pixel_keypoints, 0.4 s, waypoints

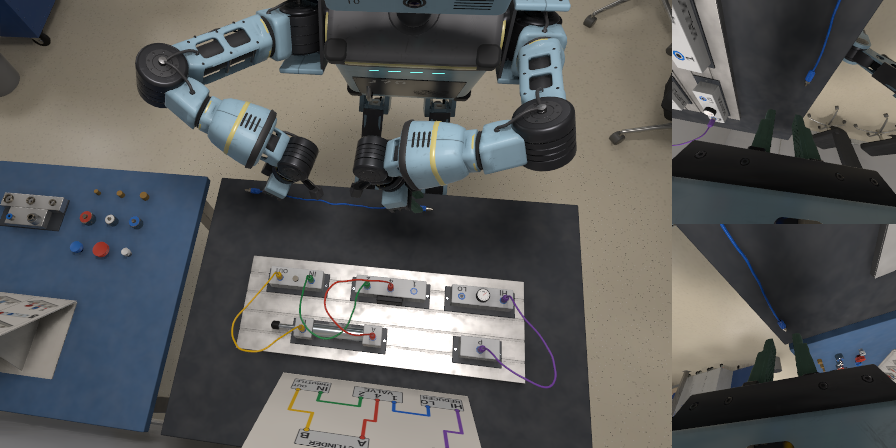R -158 -98 1182, -38 18 91, -33 89 -32, 25. L 185 -51 1093, 55 36 75, 11 -92 36, 25. Base. Camera 1154, -9 -37 -92

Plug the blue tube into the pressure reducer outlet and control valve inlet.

R437418579419428562416450562 L555434613583452593582476594 B500500500
